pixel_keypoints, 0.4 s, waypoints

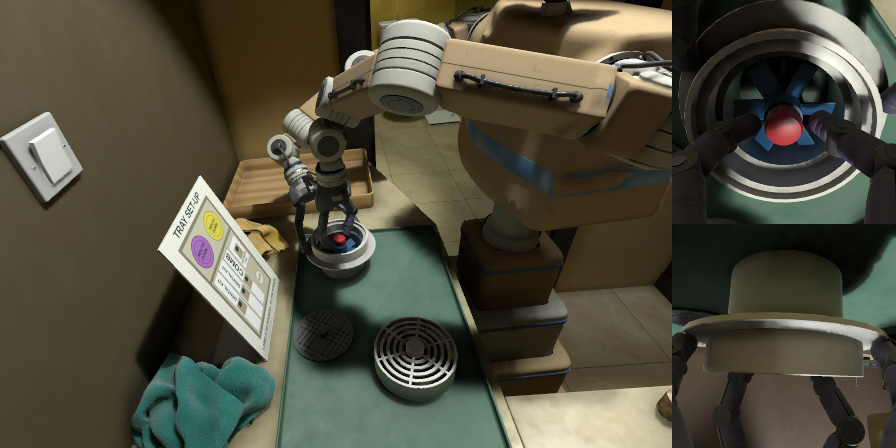R -13 21 848, 49 85 -20, 83 -39 39, 124, tips 0 -70 146, 0 70 146. L 6 30 818, 10 80 60, 67 -50 56, 33, tips 0 26 146, 0 -24 147. Base. Camera 597, -10 -79 -60

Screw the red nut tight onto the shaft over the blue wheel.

R469449501469532504518496500t500500500i500500500 L496452498498508509505532487t500500500i500498500 B500500500
